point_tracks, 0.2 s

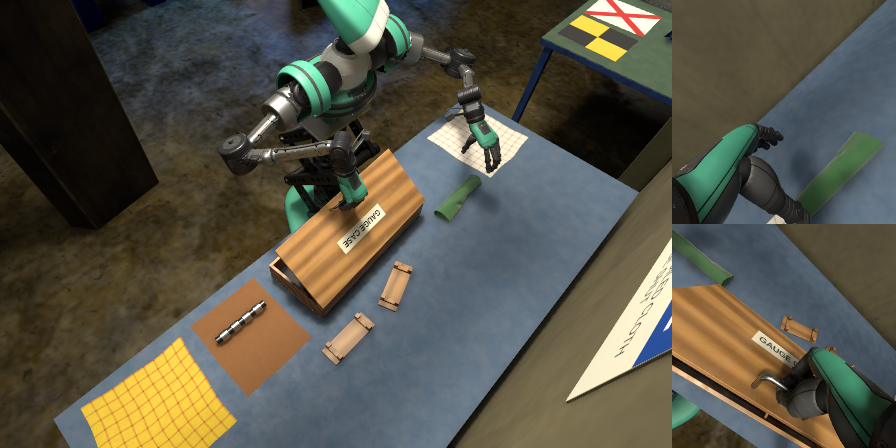R 34 -80 1312, -31 30 90, 69 72 0, 0, tips 14 43 123, 17 53 126, 4 48 124, -12 45 121, -28 55 110. L 479 -218 1472, 3 63 78, -58 -62 53, 96, tips 15 12 123, 21 -106 124, 5 -107 125, -12 -107 122, -28 -103 103. Base. Camera 2069, 2 -57 -82
0: (360.6, 181.5, 1.204)
1: (343.8, 194.4, 1.312)
2: (348.4, 199.1, 1.312)
3: (0.014, 0.043, 0.123)
4: (0.017, 0.053, 0.126)
5: (0.004, 0.048, 0.124)
6: (-0.012, 0.045, 0.121)
7: (-0.028, 0.055, 0.110)
10: (484.0, 130.9, 1.379)
11: (463.1, 149.9, 1.502)
12: (488.8, 168.4, 1.442)
13: (0.015, 0.012, 0.123)
14: (0.021, -0.106, 0.124)
15: (0.005, -0.107, 0.125)
16: (-0.012, -0.107, 0.122)
17: (-0.028, -0.103, 0.103)
base: (0.000, 0.000, 0.000)

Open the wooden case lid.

0: (362.9, 181.1, 1.195)
1: (345.9, 194.4, 1.303)
2: (350.4, 199.2, 1.303)
3: (0.017, 0.060, 0.116)
4: (0.020, 0.039, 0.121)
5: (0.004, 0.044, 0.122)
6: (-0.012, 0.044, 0.121)
7: (-0.027, 0.051, 0.109)
10: (483.7, 130.6, 1.379)
11: (462.8, 149.7, 1.502)
12: (488.5, 168.1, 1.441)
15: (0.004, -0.106, 0.125)
17: (-0.029, -0.105, 0.102)
